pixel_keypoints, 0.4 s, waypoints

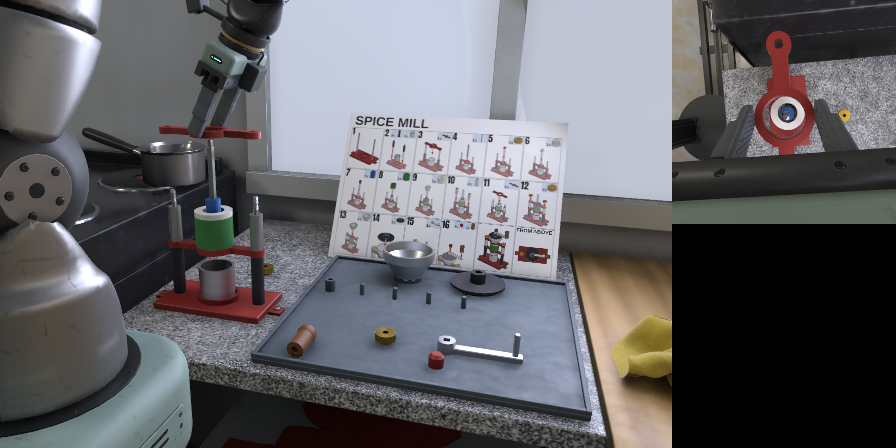R -188 -147 867, -45 80 40, 29 -29 91, 57. Camera 414, 1 -95 -30

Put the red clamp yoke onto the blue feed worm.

R405307523364419528386406516
